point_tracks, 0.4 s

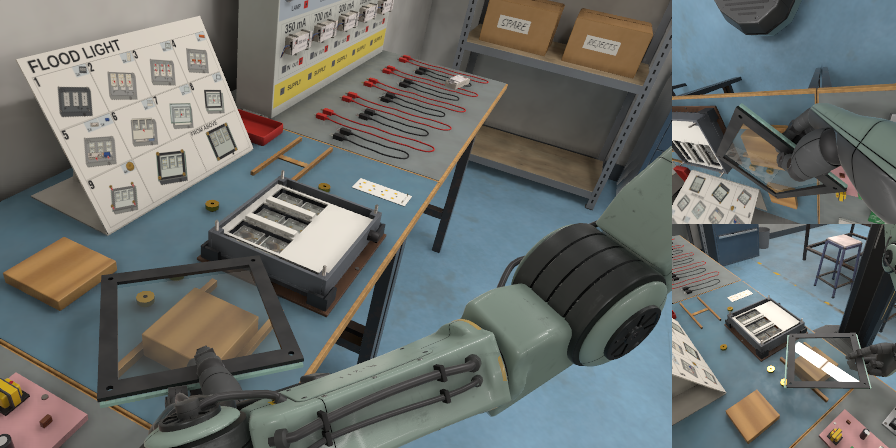R -149 150 602, -33 -50 80, -3 85 52, 0, tips 20 58 145, 30 75 149, 8 75 148, -14 52 68. Base. Camera 576, 13 -81 -57
0: (220.3, 444.8, 0.506)
1: (202.4, 349.8, 0.597)
2: (204.1, 362.6, 0.607)
3: (0.020, 0.058, 0.145)
4: (0.030, 0.075, 0.149)
5: (0.008, 0.075, 0.148)
6: (-0.014, 0.052, 0.068)
base: (0.000, 0.000, 0.000)

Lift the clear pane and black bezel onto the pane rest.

0: (222.2, 456.3, 0.517)
1: (203.5, 361.1, 0.608)
2: (205.0, 373.4, 0.618)
3: (0.022, 0.085, 0.128)
4: (0.028, 0.057, 0.142)
5: (0.007, 0.059, 0.141)
base: (0.000, 0.000, 0.001)
